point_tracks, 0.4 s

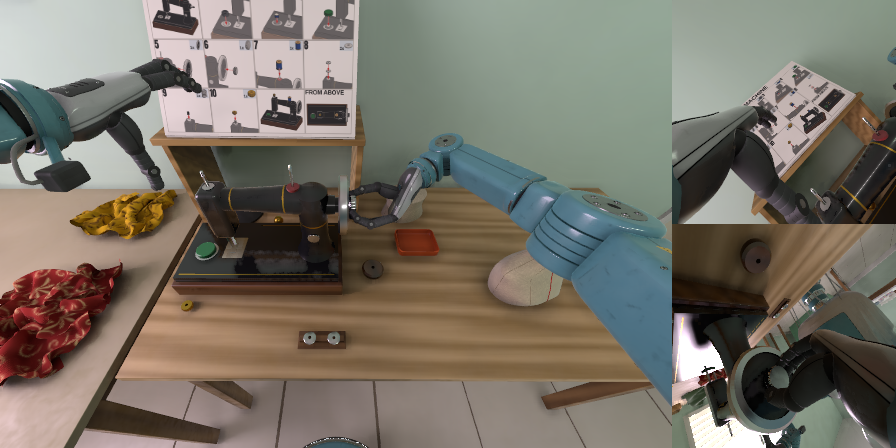R 39 -41 501, -100 0 0, 0 97 -26, 30, tips 18 24 124, 24 70 126, 7 68 125. L -236 -132 366, 18 17 97, -26 96 -12, 96, tips 15 32 111, 21 -124 111, 4 -125 112. Base. Head 0 46. Camera 538, 0 -70 -72
0: (411.9, 202.9, 0.501)
1: (353.8, 191.9, 0.508)
2: (354.3, 214.7, 0.495)
3: (0.018, 0.024, 0.124)
4: (0.024, 0.070, 0.126)
5: (0.007, 0.068, 0.125)
10: (85.9, 76.3, 0.250)
11: (166.4, 171.9, 0.359)
12: (192.0, 101.7, 0.373)
13: (0.015, 0.032, 0.111)
14: (0.021, -0.124, 0.111)
15: (0.004, -0.125, 0.112)
base: (0.000, 0.000, 0.000)
head: (0.001, 0.799)

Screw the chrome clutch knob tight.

0: (411.6, 202.7, 0.503)
1: (353.7, 191.1, 0.510)
2: (354.2, 215.0, 0.498)
3: (0.017, 0.023, 0.124)
4: (0.024, 0.071, 0.126)
5: (0.006, 0.070, 0.125)
10: (86.0, 76.4, 0.250)
11: (166.5, 171.9, 0.359)
12: (192.1, 101.8, 0.373)
14: (0.022, -0.125, 0.110)
